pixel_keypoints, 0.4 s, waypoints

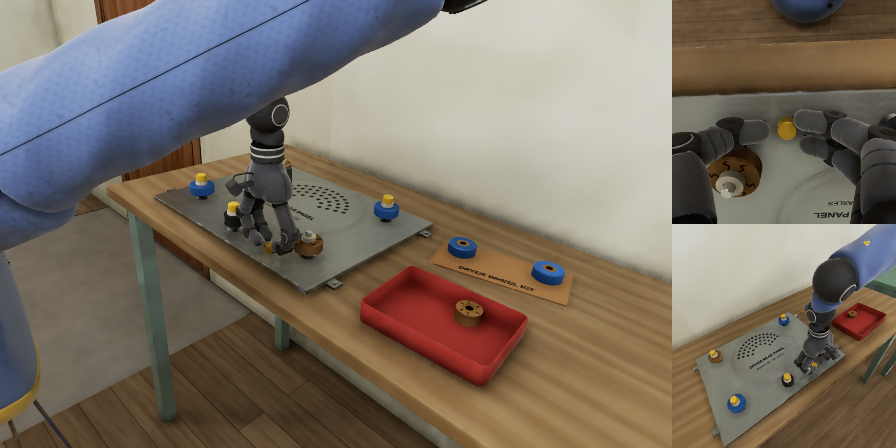R -131 43 908, -5 89 45, -66 -37 66, 27, tips 0 -26 158, 15 19 158, -15 28 161. Base. Camera 466, 6 -89 -45

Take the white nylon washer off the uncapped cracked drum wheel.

R440416477448511477432496482t500499501i500506503m500497499 B500500500
